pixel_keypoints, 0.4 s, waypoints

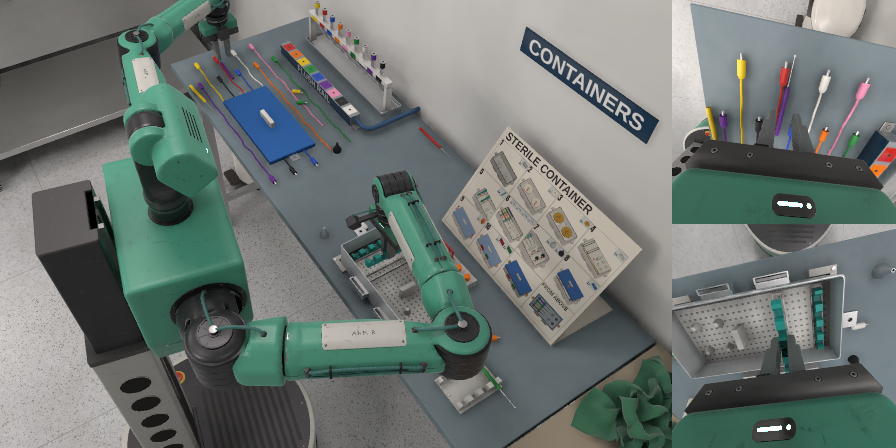R 121 61 1461, 1 63 77, -53 -66 54, 11. L -361 -543 2017, 0 64 77, 85 -41 33, 22. Base. Camera 1274, 0 -63 -77

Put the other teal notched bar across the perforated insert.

R555492503554546505549536501 L381196500 B500500500
